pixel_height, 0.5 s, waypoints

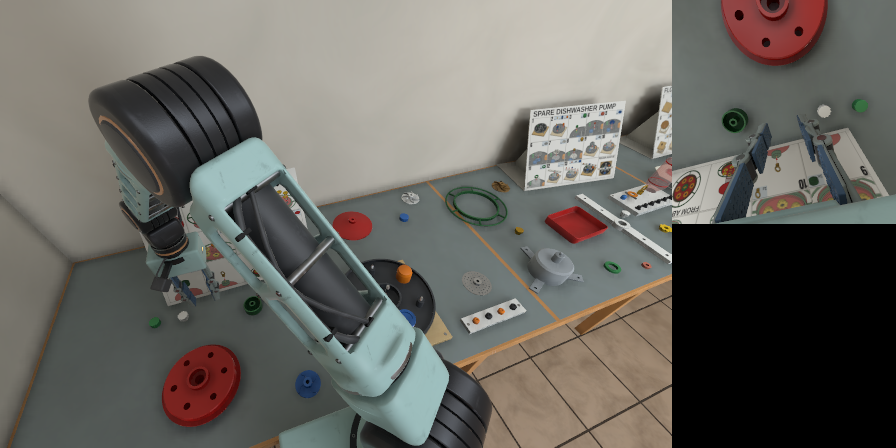R -325 623 375, 1 100 -1, -95 1 -32, 43. Base. Camera 727, 0 71 70, 100 0 0

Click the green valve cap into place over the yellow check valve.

R144309072501500501497
